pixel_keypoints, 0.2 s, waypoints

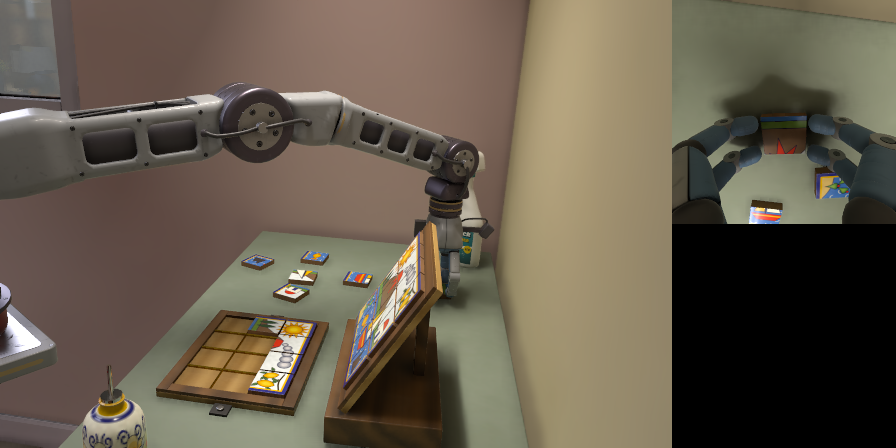R 193 123 1136, -4 95 31, -5 31 -95, 49, tips 18 -33 132, 18 33 132, -18 33 132, -18 -33 132. Base. Camera 1242, 4 -95 -31

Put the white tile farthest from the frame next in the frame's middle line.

R606510502598588499602610504t500503499i500499499m500499499r500502499 B500500500
